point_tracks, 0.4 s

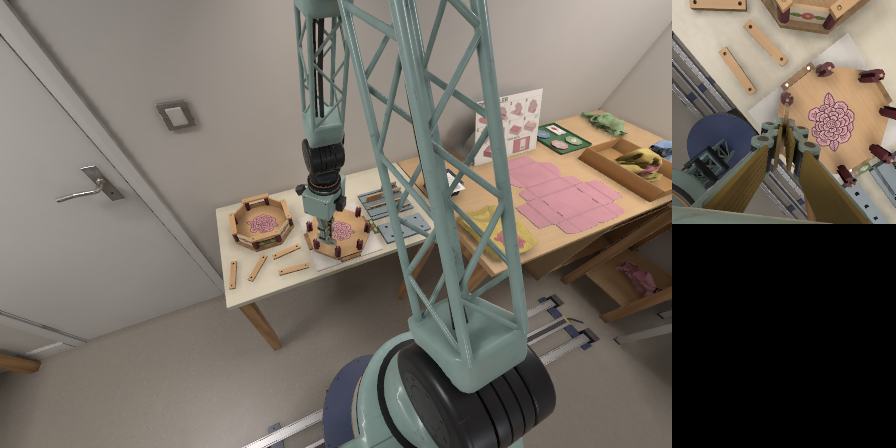R -33 44 859, 0 63 77, 41 -71 58, 5. Camera 807, 0 -63 -78
0: (324.6, 212.8, 0.766)
1: (324.1, 238.4, 0.852)
2: (327.1, 233.1, 0.866)

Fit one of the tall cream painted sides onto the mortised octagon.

0: (324.7, 213.5, 0.769)
1: (324.4, 238.4, 0.857)
2: (326.9, 234.1, 0.868)
